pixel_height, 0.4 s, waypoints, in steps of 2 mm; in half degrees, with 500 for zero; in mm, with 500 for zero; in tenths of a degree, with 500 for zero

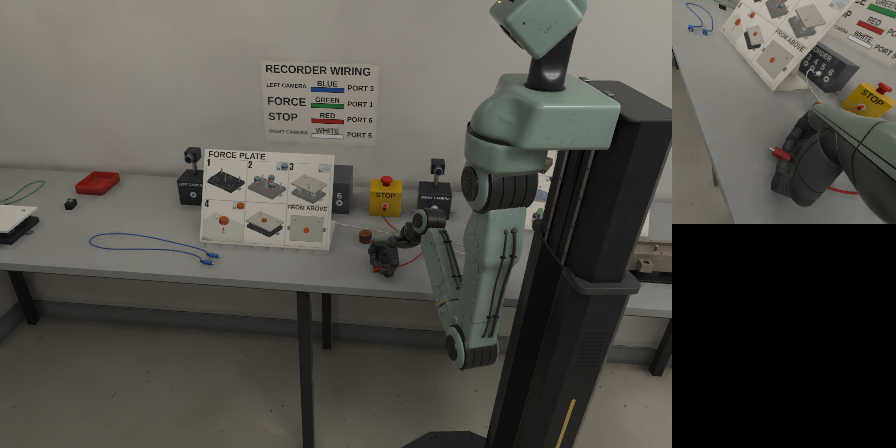R 135 903 1263, -18 98 -9, -46 -1 89, 4, tips 22 40 128, 24 73 131, 7 52 89, -13 48 80. Base. Camera 1720, 0 51 86, 100 0 0

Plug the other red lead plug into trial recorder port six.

R379271408500500500496t500503499i500493498m500500498r500501498 B500500500
